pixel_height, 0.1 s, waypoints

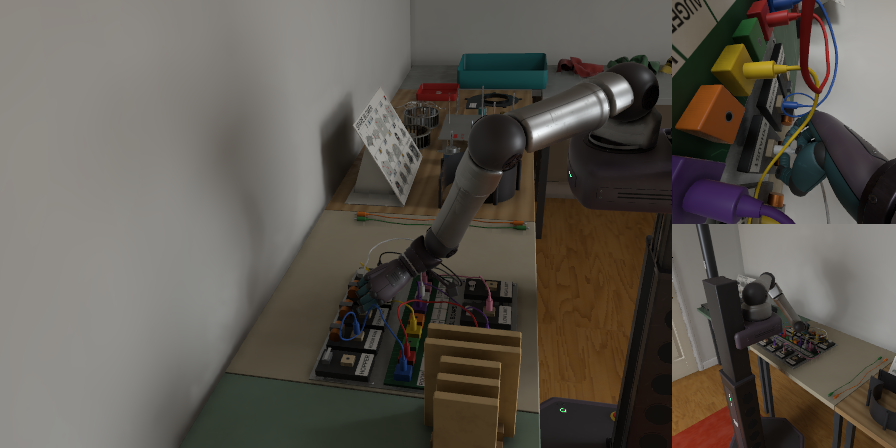R 6 844 1220, -64 69 33, -54 -10 -84, 1, tips 15 35 106, 18 58 109, 6 45 62, -10 43 56, -22 41 51. Base. Camera 885, -3 46 89, 100 6 0

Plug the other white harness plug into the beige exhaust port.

R361306041500500498499t506526483i506474480m500500500r500499500l501500501 B500500500
